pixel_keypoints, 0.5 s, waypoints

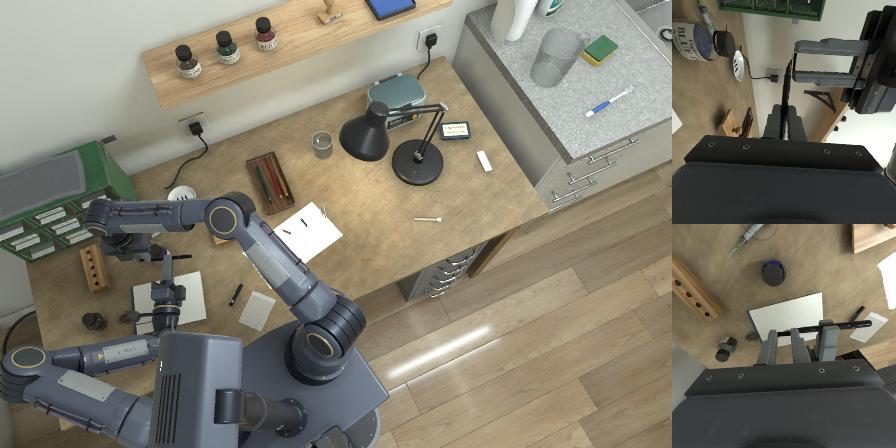R -523 92 1320, 6 48 87, 99 -10 -2, 19. L -456 99 1335, -9 -92 38, -2 -38 -92, 9. Base. Camera 1416, -2 -38 -92

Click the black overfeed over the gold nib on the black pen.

R289519503302551502314549503 L331617500332551503335554497 B500500500
